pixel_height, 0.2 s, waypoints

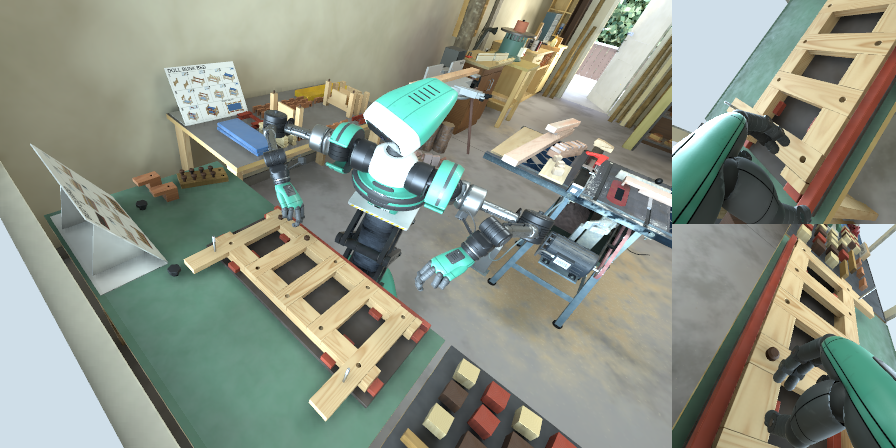R -34 753 874, -1 100 -2, 65 -1 -76, 30, tips 15 25 124, 24 70 126, 6 70 126, -10 40 66, -21 39 59. L 388 680 587, -1 100 -1, 94 1 35, 67, tips 15 -6 124, 24 -88 125, 6 -88 125, -10 -40 66, -22 -39 60. Base. Camera 849, 11 65 75, 99 -16 0

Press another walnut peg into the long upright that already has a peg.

R281210095501509500501t500499500m500500500r500500500l500500500 L431282168500500500501t500500500i500500500m500500500l500500500 B500500500
